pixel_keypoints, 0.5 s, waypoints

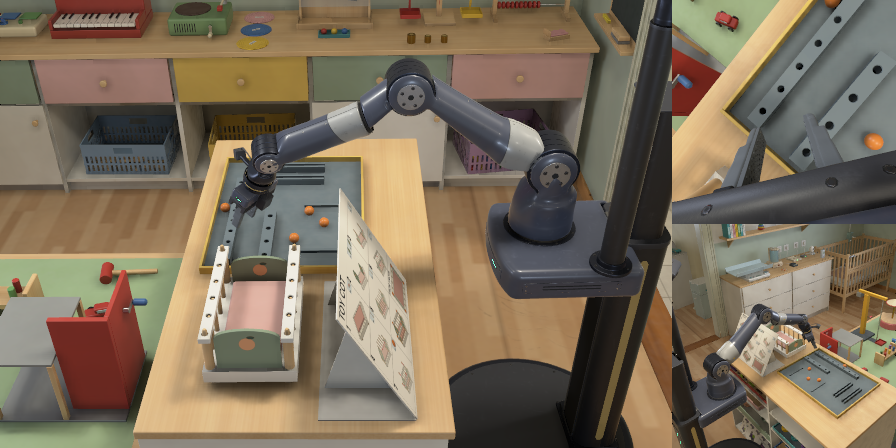R -219 -17 1873, -32 61 73, 58 -48 65, 42. Base. Camera 1196, -2 -81 -58

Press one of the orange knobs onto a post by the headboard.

R415410602387465584393446587 B500500500
